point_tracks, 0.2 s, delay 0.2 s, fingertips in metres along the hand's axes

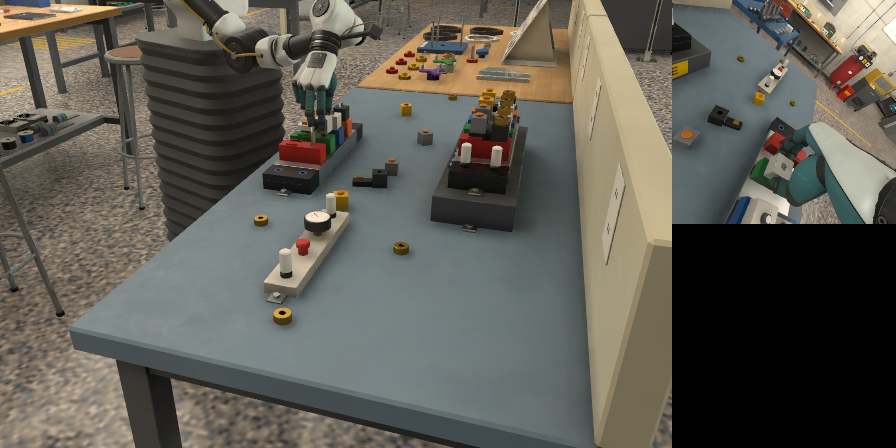R -28 -214 1242, 2 89 46, -35 44 -83, 24, tips 15 26 124, 24 65 125, 6 66 125, -10 43 56, -22 41 51. Base. Camera 479, -1 -89 -46
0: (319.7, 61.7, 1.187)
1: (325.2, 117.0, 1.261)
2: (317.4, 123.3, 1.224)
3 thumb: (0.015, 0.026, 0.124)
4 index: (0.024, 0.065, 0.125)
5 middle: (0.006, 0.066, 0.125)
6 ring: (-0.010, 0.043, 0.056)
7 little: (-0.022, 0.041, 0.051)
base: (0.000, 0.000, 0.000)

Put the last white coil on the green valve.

0: (320.0, 64.6, 1.190)
1: (323.9, 120.6, 1.257)
2: (319.2, 124.9, 1.233)
3 thumb: (0.018, 0.053, 0.115)
4 index: (0.021, 0.051, 0.121)
5 middle: (0.006, 0.052, 0.120)
7 little: (-0.021, 0.041, 0.051)
